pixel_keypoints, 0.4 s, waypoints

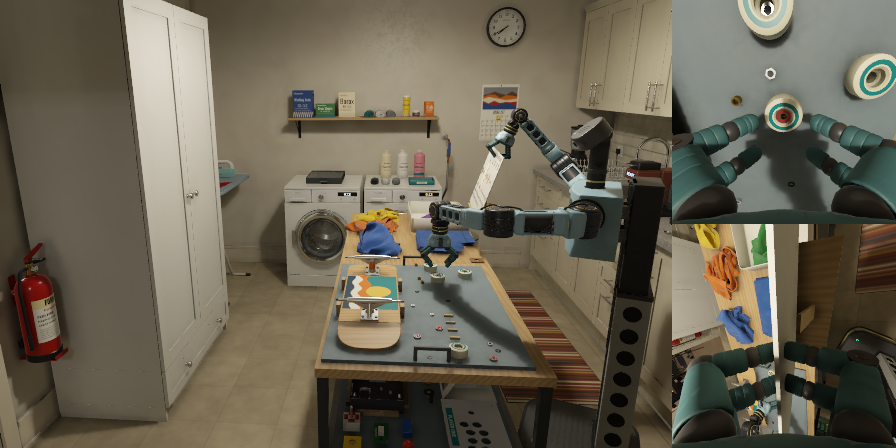R 730 -299 2303, -42 85 32, 89 45 -5, 0, tips 19 -7 107, 19 5 108, -19 6 108, -19 -7 108. L 392 161 1903, 2 96 26, 100 1 -10, 45, tips 19 31 115, 19 -30 115, -19 -31 114, -19 31 114. Base. Camera 738, -1 -96 -26

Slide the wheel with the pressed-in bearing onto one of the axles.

R669367500654401500657404500t500509492i500487491m500486489r500517481 L601541508607586509593584508t500500500i500499500m500499500r500500500 B500500500
